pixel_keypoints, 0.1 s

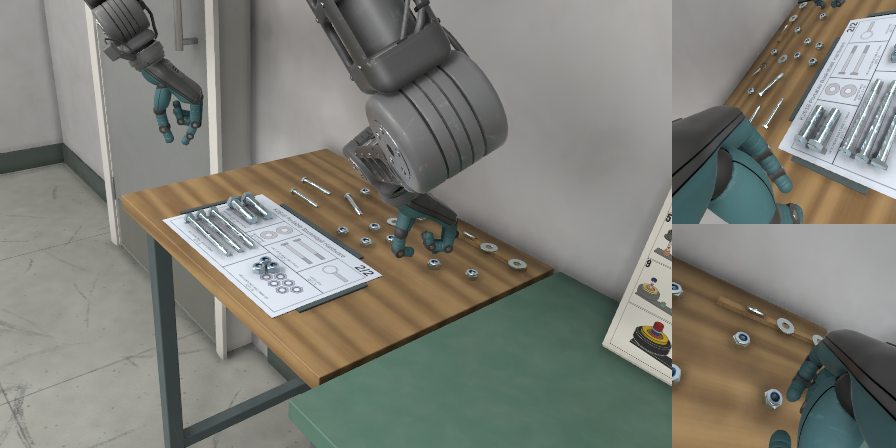R 139 53 1084, -6 88 46, 94 -10 31, 17, tips 17 24 107, 17 69 108, 6 44 74, -10 40 66. L -289 -159 1228, -15 88 45, -99 -10 -13, 4, tips 15 -33 124, 16 -61 126, 6 -44 74, -10 -40 66. Base. Camera 568, 5 -89 -46

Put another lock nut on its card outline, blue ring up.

R599447502578550501602546501t500500501i500500500m500500500r500500499 L345273500t500500500i500501500m500500500r500499499 B500500500
